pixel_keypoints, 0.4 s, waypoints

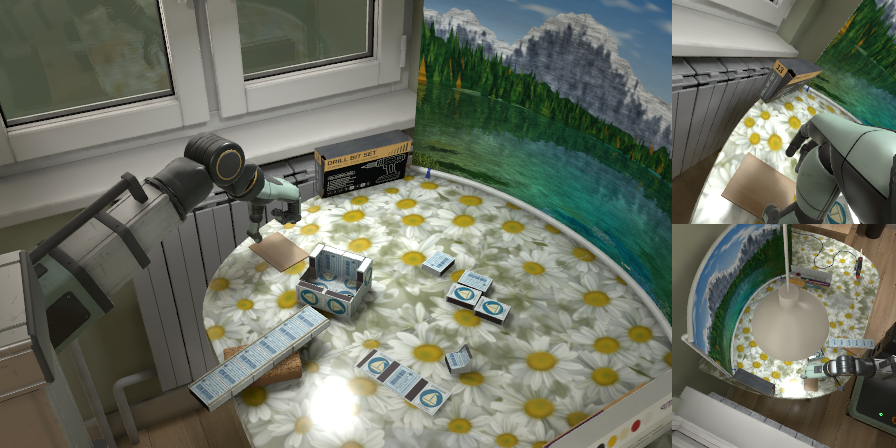R -109 9 1141, 2 80 60, 75 -41 52, 43, tips 15 7 119, 15 86 120, 6 43 74, -10 40 66. Camera 1492, -1 -80 -60

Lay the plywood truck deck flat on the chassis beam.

R436462528430550528453529525t500500500i500500500m500500500r500500500
